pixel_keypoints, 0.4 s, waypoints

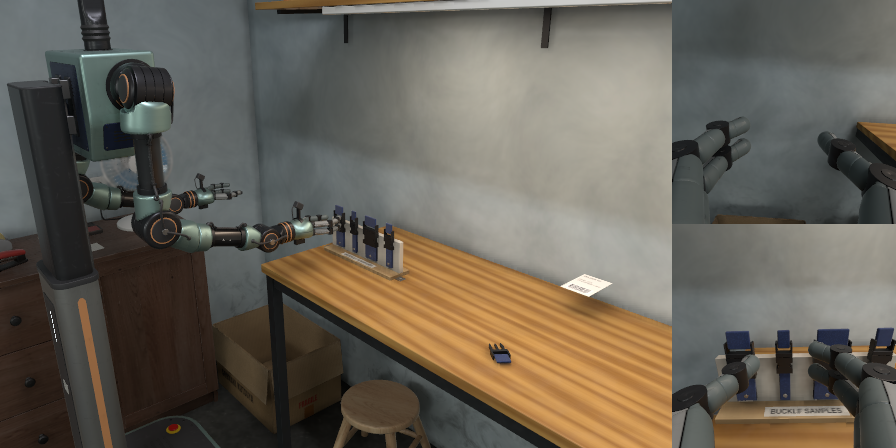R -17 -12 1754, 78 -22 59, 62 22 -75, 45, tips 0 -32 145, 12 31 146, -12 31 146. L -374 -120 2091, 77 -22 60, 64 24 -73, 64, tips 0 41 146, 12 -40 147, -12 -40 147. Base. Camera 724, -2 -94 -33

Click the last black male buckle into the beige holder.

done
